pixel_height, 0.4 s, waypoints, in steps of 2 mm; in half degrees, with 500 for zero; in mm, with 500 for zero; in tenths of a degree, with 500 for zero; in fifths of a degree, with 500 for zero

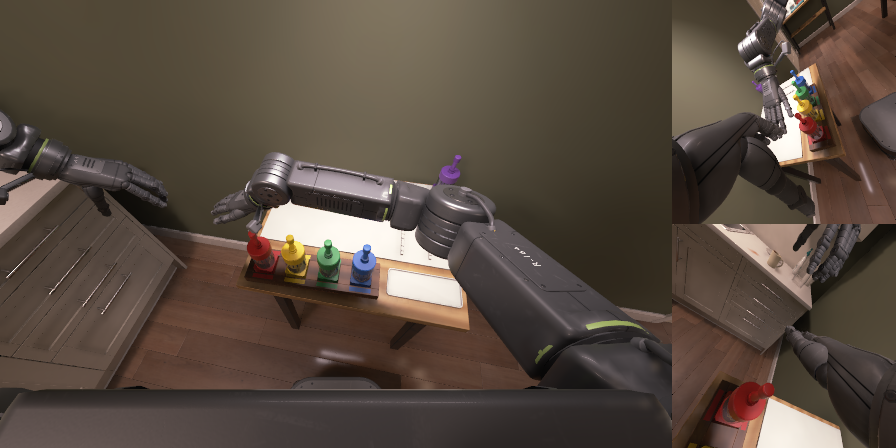R -201 492 336, -3 100 -2, -92 -2 38, 25, tips 47 87 63, 22 121 81, 4 128 85, -15 121 82, -34 103 73. L -388 390 311, -1 100 0, -97 0 -26, 81, tips 13 10 103, 18 -89 104, 3 -90 105, -11 -90 102, -24 -88 86. Base. Head 0 55. Camera 1557, 0 82 57, 100 0 0

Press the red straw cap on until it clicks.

R248233509526545533499t500500500i500499500m500500500r500500500l500502498 L133206584500500500500 B500500500
